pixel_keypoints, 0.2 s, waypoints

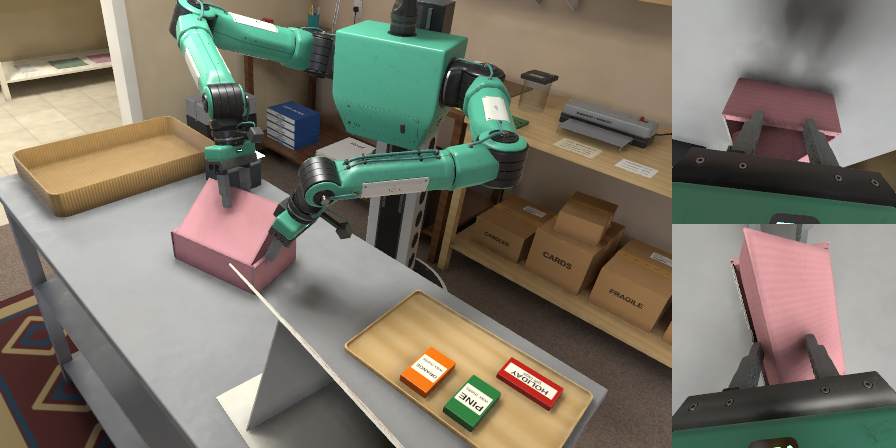R -218 -56 1102, 6 95 30, -52 29 -81, 52. L -118 51 1057, -43 62 66, -50 45 -74, 50. Base. Camera 1528, 6 -84 -55

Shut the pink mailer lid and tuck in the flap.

R399385517412464510388471504 L464484503435549506452527501 B500500500
